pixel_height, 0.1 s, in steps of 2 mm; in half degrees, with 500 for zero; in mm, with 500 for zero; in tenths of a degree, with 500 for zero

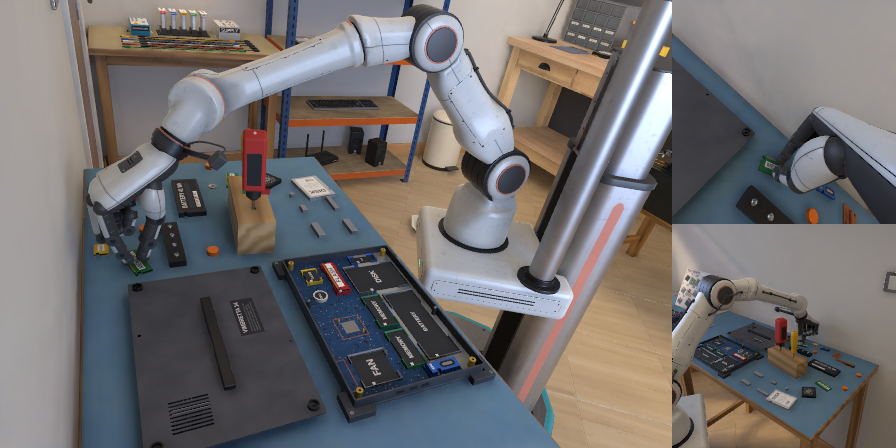R -289 522 677, 0 100 0, -84 0 -54, 0, tips 21 51 177, 23 76 179, 9 61 100, -14 57 89, -30 57 80. Base. Camera 1345, 7 52 85, 99 -13 0

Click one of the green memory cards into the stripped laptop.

R133255408500500499500t502526491i504477490m500500496r500500496l500501497 B500500500
